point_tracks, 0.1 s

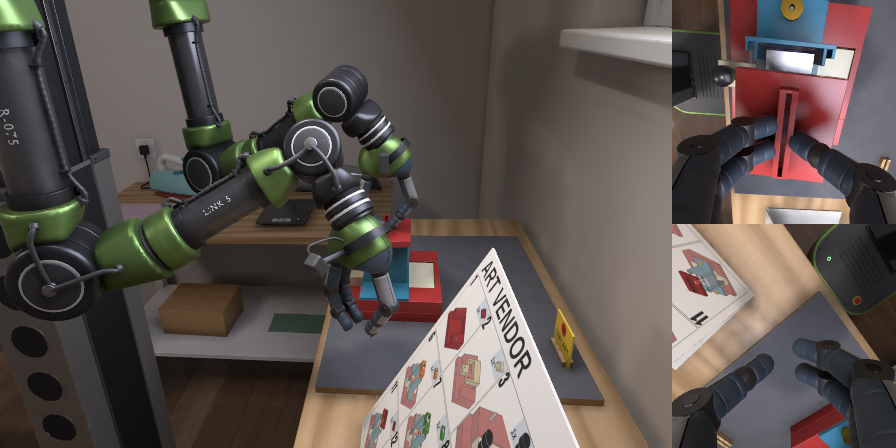R 34 131 663, 4 92 39, -74 -23 63, 16, tips 0 -17 145, 12 15 147, -12 16 147. L 88 -3 859, 5 92 39, 99 1 -15, 8, tips 0 12 143, 12 -12 146, -12 -12 146. Base. Camera 506, -5 -92 -39
0: (358.3, 239.7, 0.616)
1: (370.5, 324.1, 0.652)
2: (350.2, 314.7, 0.675)
3: (0.000, -0.017, 0.145)
4: (0.012, 0.015, 0.147)
5: (-0.012, 0.016, 0.147)
10: (384.3, 154.9, 0.812)
11: (392.6, 221.2, 0.857)
12: (376.9, 221.0, 0.861)
13: (0.000, 0.012, 0.143)
14: (0.012, -0.012, 0.146)
15: (-0.012, -0.012, 0.146)
base: (0.000, 0.000, 0.000)

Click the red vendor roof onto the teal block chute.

0: (358.4, 239.9, 0.616)
1: (370.7, 324.3, 0.652)
2: (350.3, 314.9, 0.674)
3: (0.000, -0.018, 0.145)
4: (0.012, 0.016, 0.147)
10: (385.9, 154.9, 0.825)
11: (390.7, 220.5, 0.870)
12: (379.5, 220.2, 0.872)
13: (0.000, -0.012, 0.130)
14: (0.012, 0.009, 0.136)
15: (-0.012, 0.009, 0.135)
